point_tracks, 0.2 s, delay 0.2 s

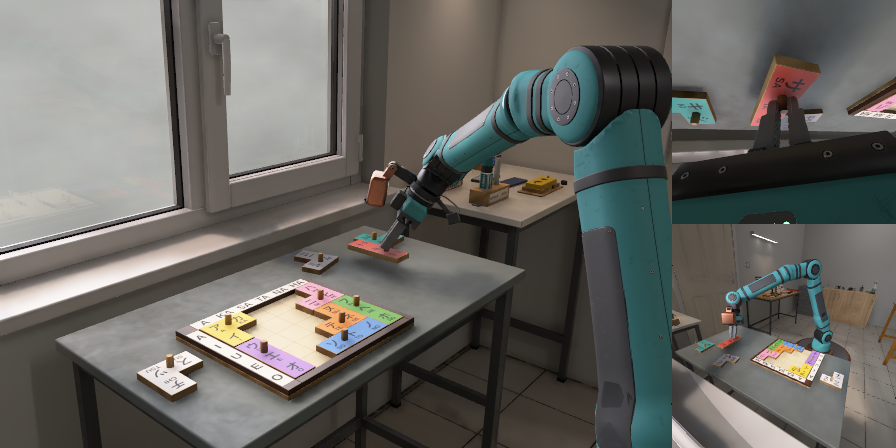R 111 42 1402, -54 78 32, -13 31 -94, 11. Camera 534, 1 -95 -31
0: (417.7, 198.7, 1.363)
1: (386.3, 239.7, 1.416)
2: (385.6, 244.4, 1.387)

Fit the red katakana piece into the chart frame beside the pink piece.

0: (400.8, 188.4, 1.294)
1: (371.1, 230.1, 1.358)
2: (367.9, 233.0, 1.341)
